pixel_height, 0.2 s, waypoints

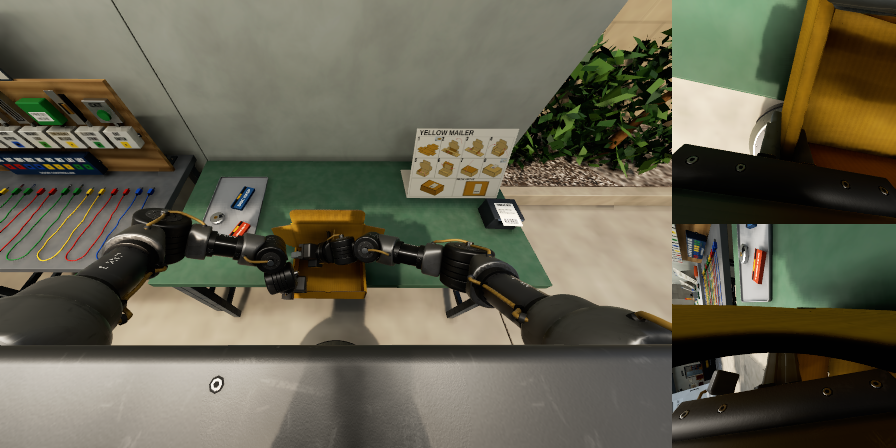R -141 706 345, -79 57 20, 61 76 25, 0. L -148 788 254, 0 98 18, 100 0 -1, 9. Base. Head 0 56. Camera 811, 0 83 56, 100 0 0

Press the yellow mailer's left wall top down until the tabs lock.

R295255099500500500501 L293288023500500500499 B500500500
